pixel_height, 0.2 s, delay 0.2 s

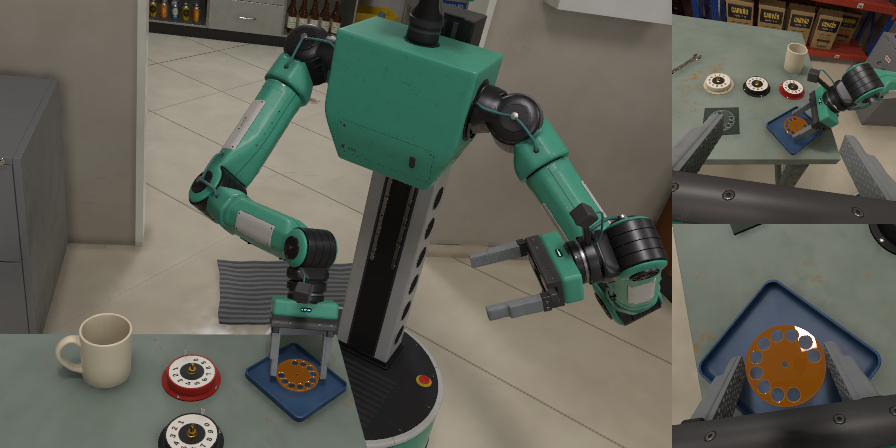R 67 790 823, 4 85 -52, -100 0 -8, 74. L 307 517 756, -89 45 -1, -2 -2 100, 110. Camera 822, 9 51 86, 99 -17 0

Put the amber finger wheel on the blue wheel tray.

R296374019500500500492 L486283305500500500500
